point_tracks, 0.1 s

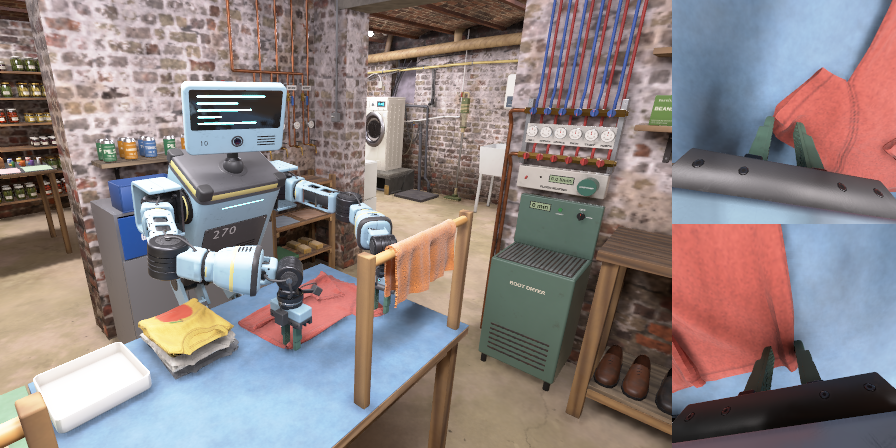R -121 322 1057, -1 95 32, 78 21 -59, 29. L 142 265 1233, 0 95 31, -78 -20 59, 28. Base. Camera 1478, 1 -95 -32
0: (289.6, 302.6, 1.018)
1: (284.4, 337.8, 1.071)
2: (297.2, 344.9, 1.042)
10: (381.2, 272.0, 1.195)
11: (373.3, 304.0, 1.247)
12: (386.3, 308.8, 1.219)
base: (0.000, 0.000, 0.000)

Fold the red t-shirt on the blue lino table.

0: (289.0, 302.8, 1.020)
1: (284.2, 338.2, 1.073)
2: (296.5, 345.0, 1.045)
10: (380.6, 272.1, 1.197)
11: (373.2, 304.1, 1.248)
12: (385.5, 308.7, 1.221)
